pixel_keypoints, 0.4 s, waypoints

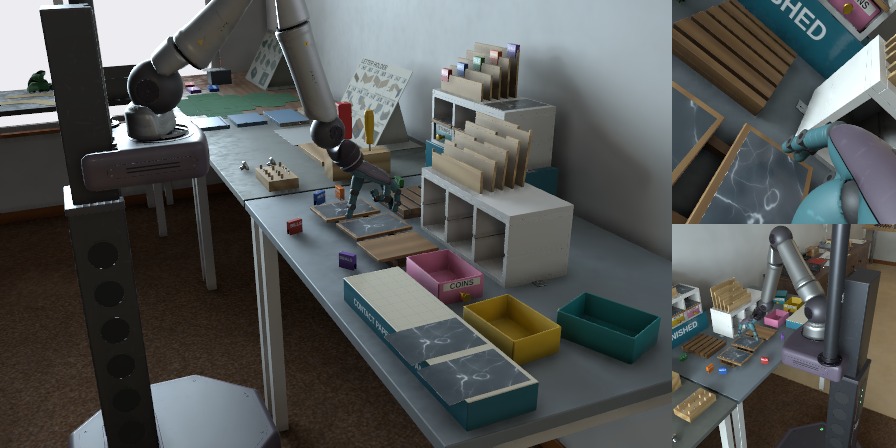R 85 -34 1639, 2 93 36, 91 -17 37, 96, tips 15 -11 123, 24 105 125, 6 105 125, -10 40 66, -22 39 60. Base. Camera 630, -3 -93 -36

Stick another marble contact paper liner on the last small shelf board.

R534406499512484499556472499t500501500i500500500m500500500r500500500l501500500 B500425500
